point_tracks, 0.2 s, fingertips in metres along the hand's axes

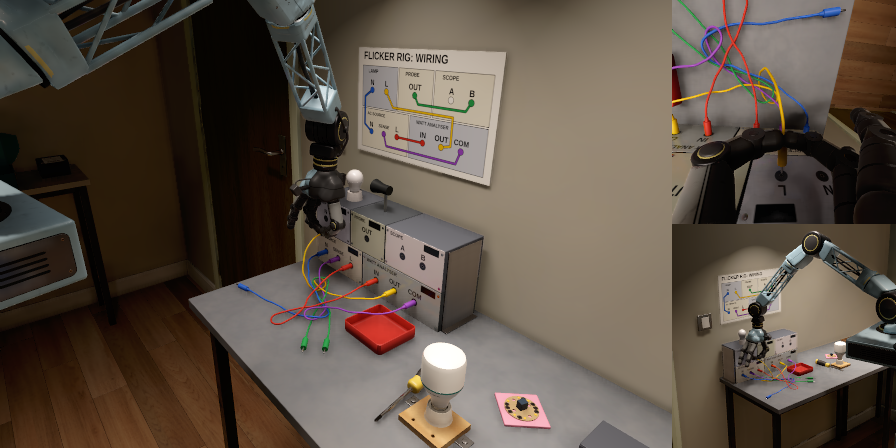R -37 23 1204, -6 91 41, -64 -35 68, 0, tips 0 -11 158, 30 95 176, 0 8 161, -30 95 177. Base. Camera 620, -1 -92 -38
0: (322.9, 188.4, 1.154)
1: (323.0, 233.3, 1.197)
2: (318.2, 230.4, 1.211)
3 thumb: (0.000, -0.011, 0.158)
4 index: (0.030, 0.095, 0.176)
5 middle: (0.000, 0.008, 0.161)
6 ring: (-0.030, 0.095, 0.177)
base: (0.000, 0.000, 0.000)

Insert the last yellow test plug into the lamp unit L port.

0: (324.2, 188.2, 1.156)
1: (324.2, 233.0, 1.199)
2: (319.4, 230.2, 1.212)
3 thumb: (0.000, 0.007, 0.145)
5 middle: (0.000, -0.021, 0.137)
